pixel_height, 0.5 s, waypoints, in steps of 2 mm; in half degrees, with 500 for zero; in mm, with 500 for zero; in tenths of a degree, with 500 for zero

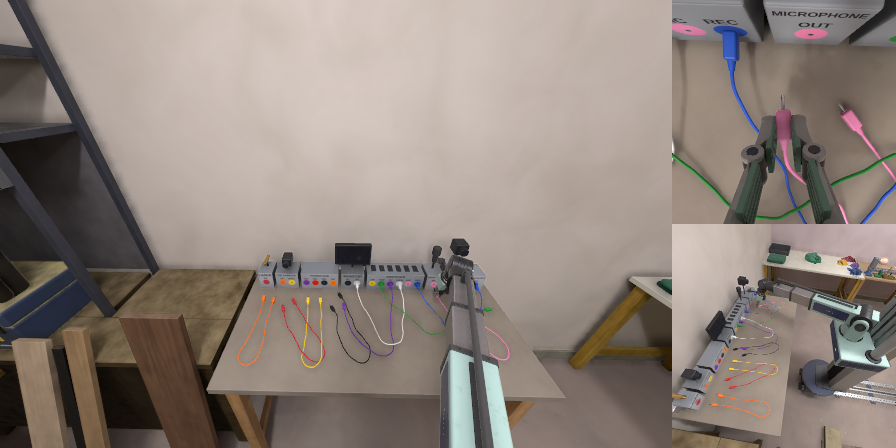R 444 773 723, -2 95 32, 100 0 5, 13. Base. Camera 1691, 0 50 86, 100 0 0

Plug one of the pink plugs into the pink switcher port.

R411288452501507500487
